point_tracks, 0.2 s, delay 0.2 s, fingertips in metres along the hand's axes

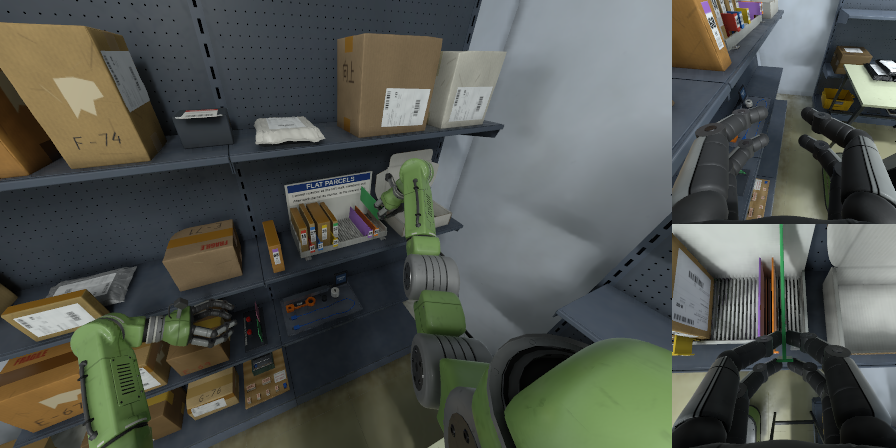R 184 -45 865, -18 40 90, 93 -23 29, 0, tips 18 -6 146, 18 7 146, -18 11 146, -18 -10 146. L -306 273 639, 79 12 60, 47 52 -72, 36, tips 18 26 147, 18 -26 146, -18 -26 146, -18 26 146. Base. Head -22 35. Camera 1655, 0 -81 -58
0: (395.8, 195.7, 0.757)
1: (380.3, 211.9, 0.862)
2: (384.8, 210.9, 0.868)
3 thumb: (0.018, -0.006, 0.146)
4 index: (0.018, 0.007, 0.146)
5 middle: (-0.018, 0.011, 0.146)
6 ring: (-0.018, -0.010, 0.146)
10: (176.4, 325.2, 0.567)
11: (228.8, 327.1, 0.619)
12: (226.4, 310.8, 0.659)
13 thumb: (0.018, 0.026, 0.147)
14 index: (0.018, -0.026, 0.146)
15 middle: (-0.018, -0.026, 0.146)
16 ring: (-0.018, 0.026, 0.146)
base: (0.000, 0.000, 0.000)
head: (-0.376, 0.615)

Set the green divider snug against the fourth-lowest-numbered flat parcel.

0: (372.8, 202.4, 0.736)
1: (359.7, 218.3, 0.841)
2: (364.5, 217.1, 0.847)
3 thumb: (0.018, 0.018, 0.131)
4 index: (0.018, -0.029, 0.121)
5 middle: (-0.018, -0.025, 0.123)
6 ring: (-0.018, 0.026, 0.123)
10: (175.9, 325.6, 0.566)
11: (228.4, 327.4, 0.618)
12: (226.0, 311.0, 0.658)
